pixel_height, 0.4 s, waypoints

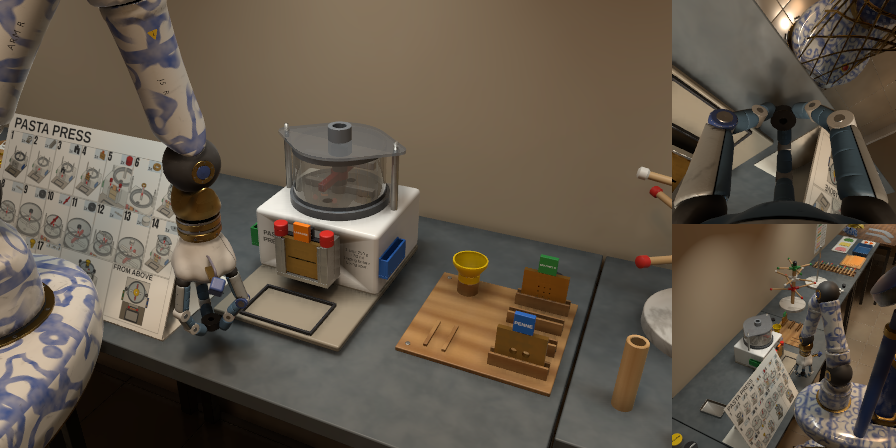R -194 592 785, -1 100 0, -99 -1 14, 22, tips 0 -19 146, 16 10 146, -16 10 145. Base. Camera 654, -1 48 88, 100 2 0

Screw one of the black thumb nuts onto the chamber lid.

R210317067500499500485t500521489i474485482m524484483 B500500500
